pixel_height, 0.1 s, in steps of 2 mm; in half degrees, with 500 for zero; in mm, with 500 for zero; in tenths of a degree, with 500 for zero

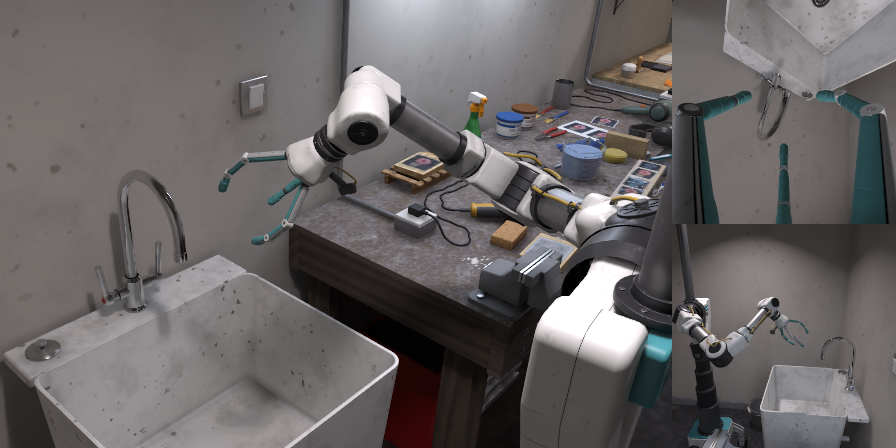R -132 565 1098, -64 71 29, -53 -13 -84, 111, tips 0 -62 200, 54 31 200, -54 31 200. Base. Camera 1771, 2 47 88, 100 -3 0

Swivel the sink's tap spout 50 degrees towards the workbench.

R216206599505499510499t500500500i500500500m500500500 B500500500
